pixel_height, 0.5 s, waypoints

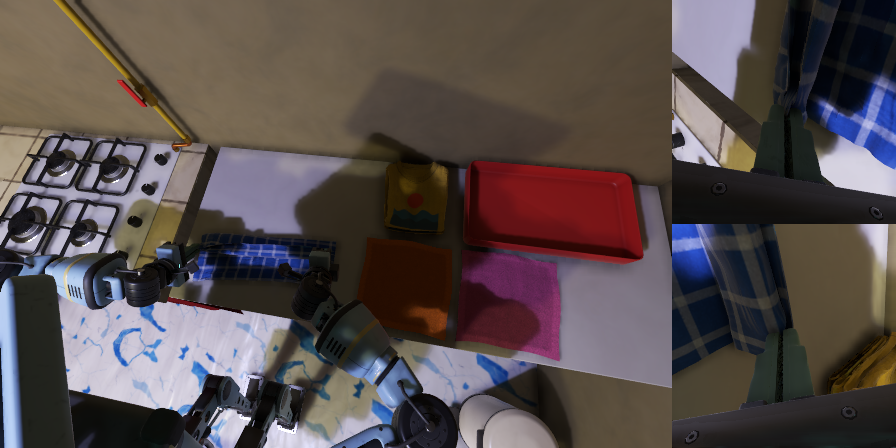R -113 822 224, 6 74 67, 8 -67 74, 2. L -510 827 254, 8 75 66, -8 66 -74, 3. Base. Camera 898, -10 93 35, 99 11 0

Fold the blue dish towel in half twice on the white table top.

R333249076500500500501 L200244072500500501501 B486517500
